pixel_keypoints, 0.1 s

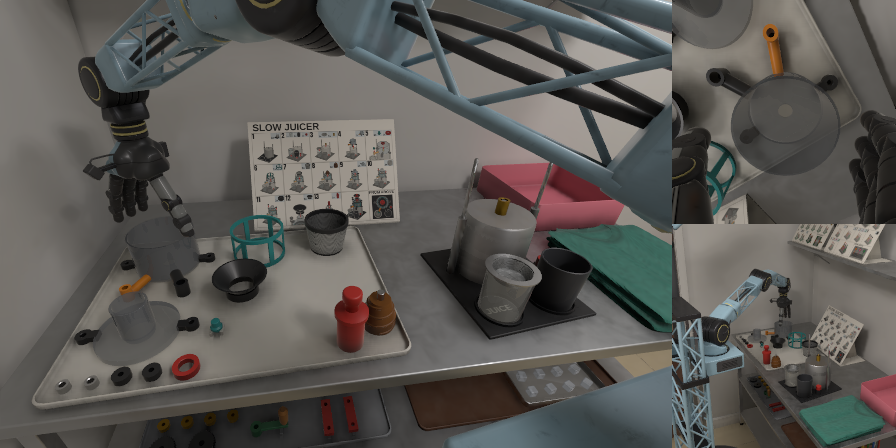R -395 -15 737, -1 86 50, -89 -24 40, 152, tips 0 -92 176, 30 89 178, 0 90 178, -30 89 178. Camera 500, 1 -86 -51

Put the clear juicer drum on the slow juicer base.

R305412501348503502295475501t500500500i500500500m500499500r500500500
